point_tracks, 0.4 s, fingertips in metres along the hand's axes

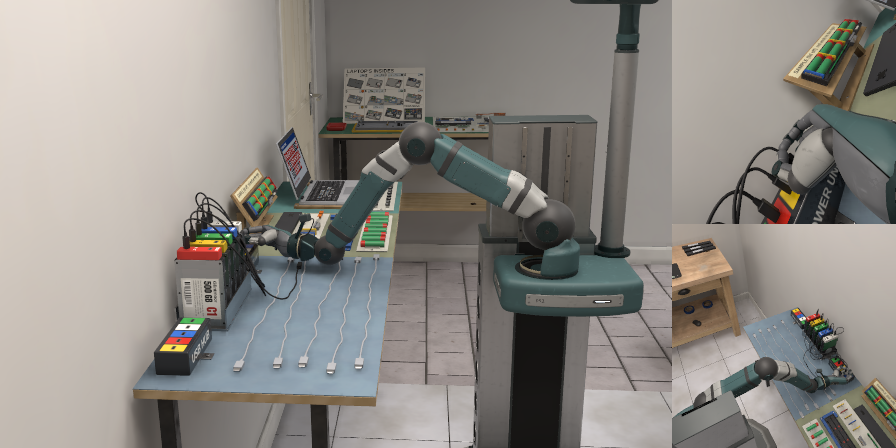R -248 32 1989, -94 5 -33, -33 -25 91, 0, tips 17 38 106, 19 51 109, 6 45 63. Base. Camera 681, -2 -96 -29
0: (282.5, 233.2, 2.029)
1: (237.4, 236.9, 1.980)
2: (235.7, 234.8, 1.998)
3 thumb: (0.017, 0.038, 0.106)
4 index: (0.019, 0.051, 0.109)
5 middle: (0.006, 0.045, 0.063)
base: (0.000, 0.000, 0.000)

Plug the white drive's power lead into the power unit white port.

0: (282.8, 233.3, 2.029)
1: (237.9, 237.8, 1.979)
2: (235.8, 235.4, 2.000)
3 thumb: (0.018, 0.031, 0.106)
4 index: (0.018, 0.062, 0.108)
5 middle: (0.006, 0.042, 0.072)
